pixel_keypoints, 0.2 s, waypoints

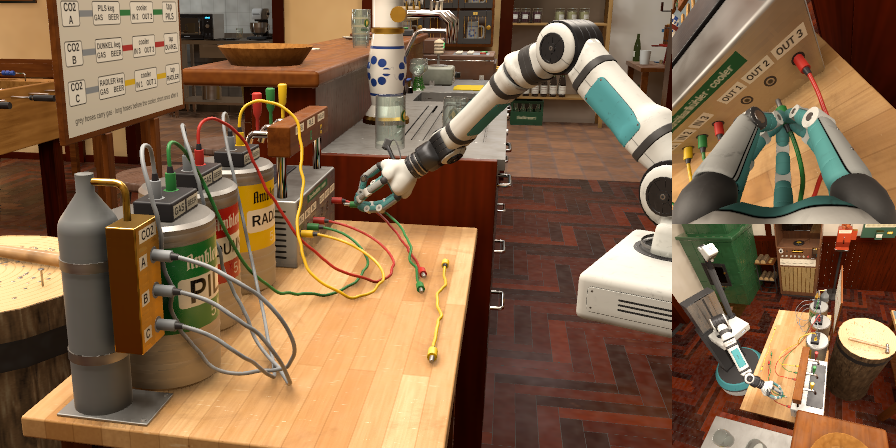R 62 -56 1911, -78 50 36, 56 82 8, 9, tips 0 -8 146, 10 -2 147, 10 11 145, -10 11 145, -10 -2 146. Base. Camera 547, 0 -96 -27

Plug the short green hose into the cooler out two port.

R562429506519462504523473504t500513491i478505485m487485488r513486488l522505485 B500500500
